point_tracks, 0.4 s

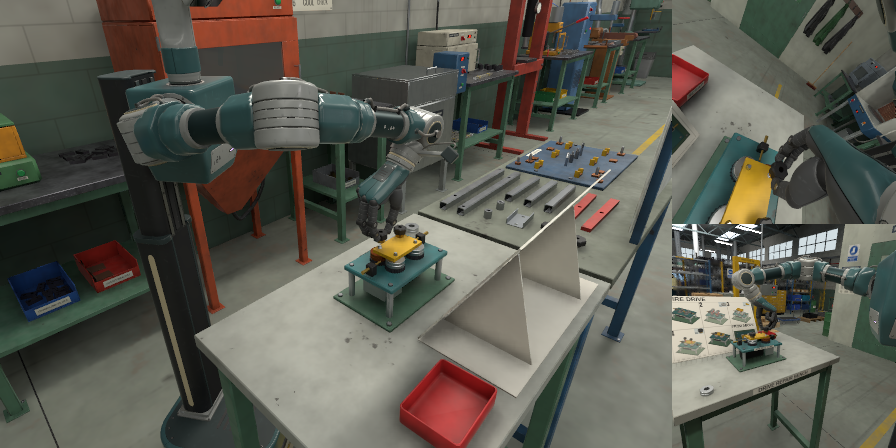R 92 14 848, 2 88 47, -83 28 -48, 19, tips 15 29 124, 24 64 126, 6 63 125, -10 43 56, -22 42 51. Base. Camera 566, -3 -89 -46
0: (381.7, 175.5, 0.792)
1: (387.1, 227.3, 0.858)
2: (372.2, 232.7, 0.839)
3: (0.015, 0.029, 0.124)
4: (0.024, 0.064, 0.126)
5: (0.006, 0.063, 0.125)
6: (-0.010, 0.043, 0.056)
7: (-0.022, 0.042, 0.051)
base: (0.000, 0.000, 0.000)

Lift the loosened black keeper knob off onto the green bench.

0: (383.2, 178.1, 0.725)
1: (387.7, 236.9, 0.781)
2: (374.5, 237.0, 0.782)
3: (0.018, 0.046, 0.119)
4: (0.022, 0.054, 0.123)
5: (0.006, 0.056, 0.122)
6: (-0.010, 0.042, 0.056)
7: (-0.021, 0.042, 0.051)
